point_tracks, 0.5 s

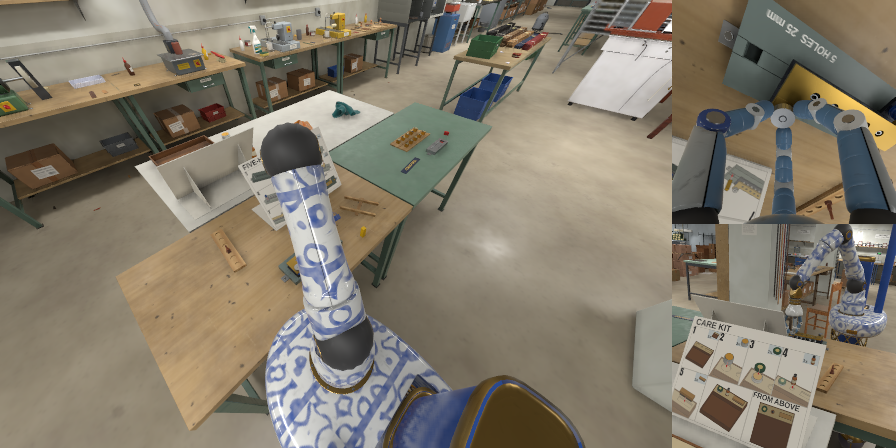R -85 38 874, 0 65 76, -69 55 -47, 24, tips 0 -20 146, 17 10 146, -17 10 146. Base. Camera 760, 0 -65 -76
0: (310.8, 211.6, 0.783)
1: (317.4, 229.6, 0.885)
2: (309.1, 236.1, 0.864)
3: (0.000, -0.020, 0.146)
4: (0.017, 0.010, 0.146)
5: (-0.017, 0.010, 0.146)
base: (0.000, 0.000, 0.000)

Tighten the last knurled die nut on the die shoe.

0: (311.1, 211.5, 0.784)
1: (315.7, 231.5, 0.879)
2: (311.3, 233.8, 0.871)
3: (0.000, -0.007, 0.141)
4: (0.001, 0.001, 0.139)
5: (-0.002, 0.001, 0.138)
